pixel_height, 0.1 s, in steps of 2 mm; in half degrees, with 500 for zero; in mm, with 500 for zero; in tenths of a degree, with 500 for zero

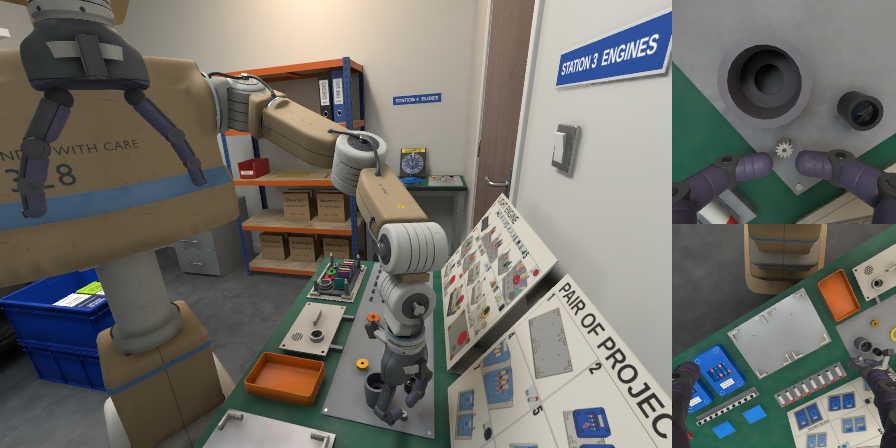R -227 59 319, 0 100 0, 75 0 66, 126, tips 0 -74 146, 0 74 147. L 84 485 379, 0 100 0, 79 0 62, 15, tips 0 16 130, 0 -16 130. Base. Camera 1287, -2 34 94, 100 7 0

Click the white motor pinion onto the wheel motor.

R126186614500500500500 L403410401t500500500i500501500 B500500500
